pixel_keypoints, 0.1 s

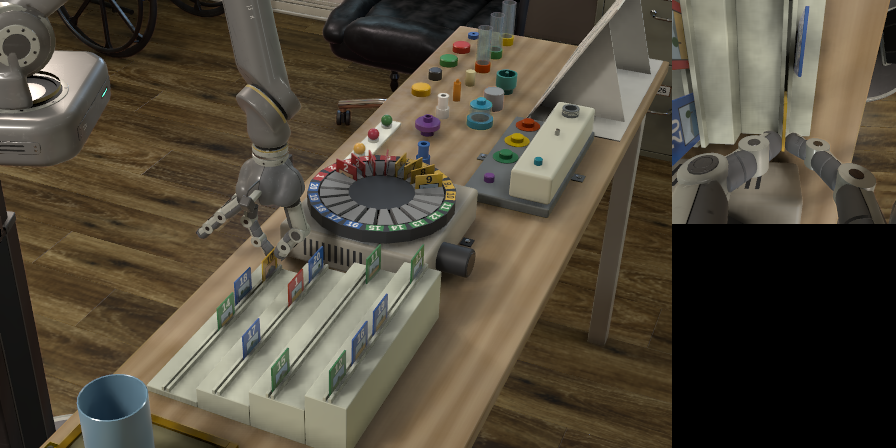R -108 38 1867, 0 84 54, -90 -23 36, 1, tips 0 -14 176, 30 125 157, 0 10 178, -30 124 157. Base. Camera 1104, 0 -84 -54

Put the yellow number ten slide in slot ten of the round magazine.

R435443500442532500433529499t500501500i500499501m500496498r500499501 B500500500
